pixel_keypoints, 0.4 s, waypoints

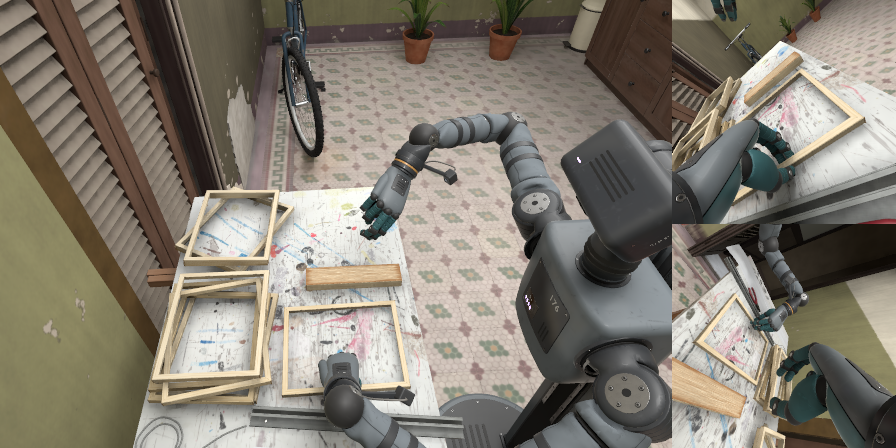R 73 5 966, -58 59 57, -13 62 -78, 32, tips 15 24 124, 24 70 126, 6 70 125, -10 40 66, -21 39 60. L 25 335 903, 2 66 75, 6 75 -66, 7, tips 15 -35 125, 24 -57 125, 6 -57 125, -10 -40 64, -21 -40 58. Camera 896, -2 -70 -72

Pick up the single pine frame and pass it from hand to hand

R568451500t500499500i500499500m500499500r500500500l500500500 L516696471515737482514722476t502482493i498508497m499507496r500500495l500500496
